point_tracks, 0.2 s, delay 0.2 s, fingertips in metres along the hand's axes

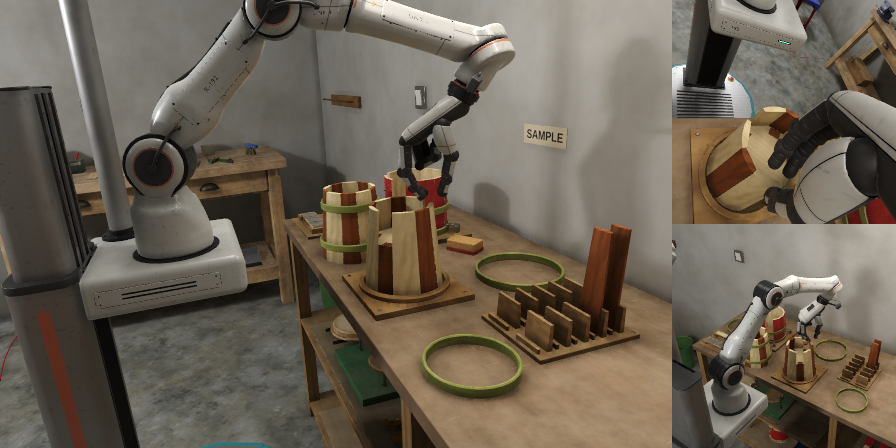R 203 -74 1043, 16 96 25, -91 5 41, 21, tips 21 45 176, 34 87 178, 9 88 178, -14 59 83, -32 58 74. Base. Camera 494, -8 -95 -30
0: (423.9, 131.5, 1.013)
1: (440.1, 187.3, 1.034)
2: (421.0, 188.8, 1.051)
3 thumb: (0.021, 0.045, 0.176)
4 index: (0.034, 0.087, 0.178)
5 middle: (0.009, 0.088, 0.178)
6 ring: (-0.014, 0.059, 0.083)
7 little: (-0.032, 0.058, 0.074)
base: (0.000, 0.000, 0.000)

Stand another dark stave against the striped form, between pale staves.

0: (453.8, 125.8, 0.971)
1: (466.2, 185.9, 0.982)
2: (449.1, 185.0, 1.014)
3 thumb: (0.021, 0.044, 0.176)
6 ring: (-0.014, 0.057, 0.091)
7 little: (-0.031, 0.056, 0.083)
